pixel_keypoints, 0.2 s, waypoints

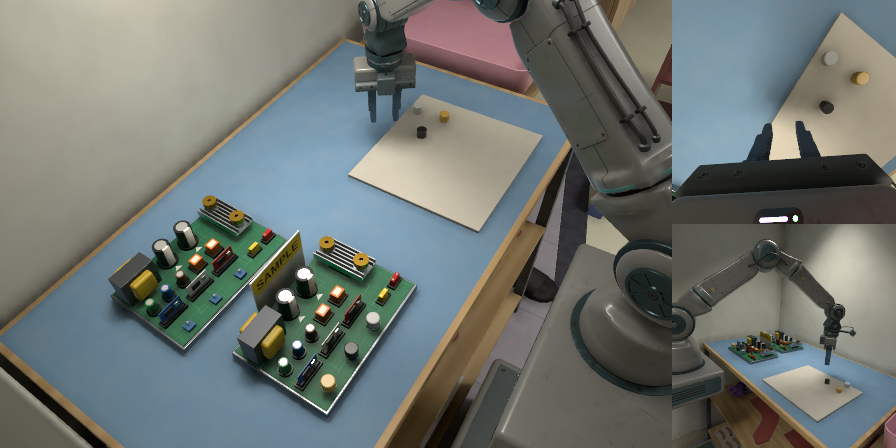R 96 -218 1096, 7 65 76, 100 -6 -3, 33. Base. Camera 774, -6 -65 -76

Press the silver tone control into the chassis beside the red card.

R582231571568310562591304567 B500500500
